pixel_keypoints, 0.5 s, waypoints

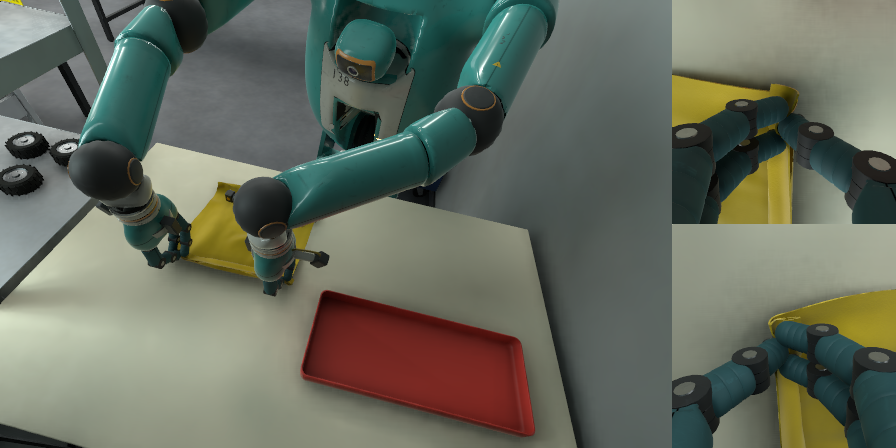R -295 50 592, -7 49 87, 25 -84 49, 0, tips 0 -6 145, 12 3 146, -12 4 147. L -101 96 583, -7 49 87, -25 83 -50, 0, tips 0 5 146, 12 -6 147, -12 -5 147. Base. Camera 552, 11 -63 -77

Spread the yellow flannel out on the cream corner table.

R317487520339548508344535510t500507496i500497498m500495497 L439531522442587509446573511t500491495i500506497m500506497 B500500500
